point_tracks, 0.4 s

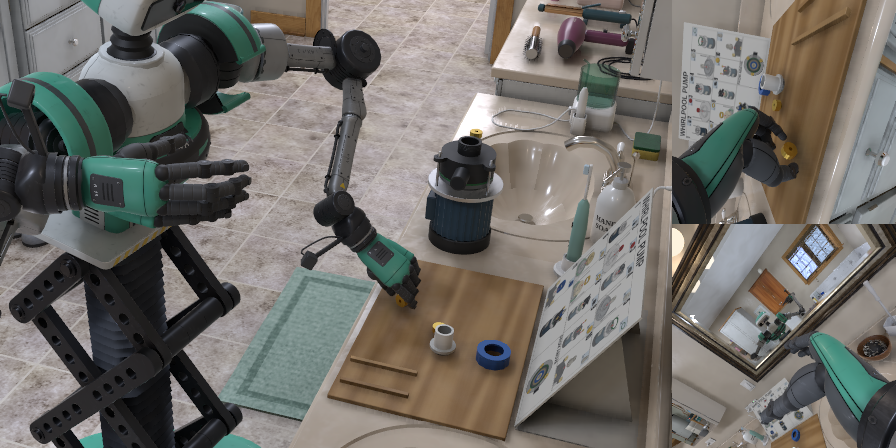R -145 -76 1077, 74 -28 61, 67 35 -65, 96, tips 15 -12 123, 21 106 124, 4 106 125, -13 107 122, -28 104 102. L 124 139 1821, 35 59 73, -66 -40 64, 25, tips 15 -19 124, 15 -74 125, 7 -44 74, -10 -40 66, -22 -39 60. Base. Camera 1077, 4 -86 -51
0: (111.2, 183.3, 1.003)
1: (176.3, 140.4, 1.115)
2: (237.1, 171.5, 1.039)
3: (0.015, -0.012, 0.123)
4: (0.021, 0.106, 0.124)
5: (0.004, 0.106, 0.125)
6: (-0.013, 0.107, 0.122)
7: (-0.028, 0.104, 0.102)
10: (380.2, 260.7, 1.733)
11: (391.9, 290.9, 1.835)
12: (408.7, 301.5, 1.807)
13: (0.015, -0.019, 0.124)
14: (0.015, -0.074, 0.125)
15: (0.007, -0.044, 0.074)
16: (-0.010, -0.040, 0.066)
17: (-0.022, -0.039, 0.060)
base: (0.000, 0.000, 0.000)

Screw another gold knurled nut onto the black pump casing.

10: (367.5, 278.2, 1.729)
11: (391.3, 292.6, 1.835)
12: (407.9, 303.2, 1.807)
17: (-0.021, -0.039, 0.060)
